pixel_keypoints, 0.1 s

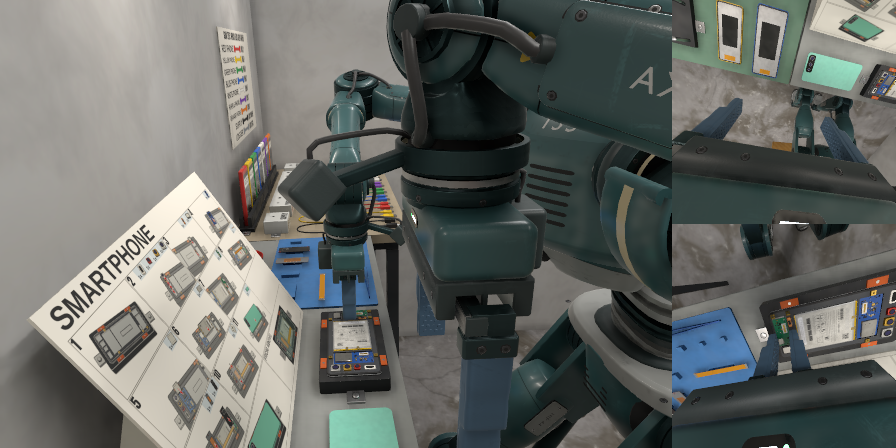R 22 136 748, 4 94 35, 0 35 -94, 16. L 74 95 300, 5 94 35, -1 -35 94, 110. Base. Camera 1248, -5 -94 -35

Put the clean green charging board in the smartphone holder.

R510522501512616498513632504
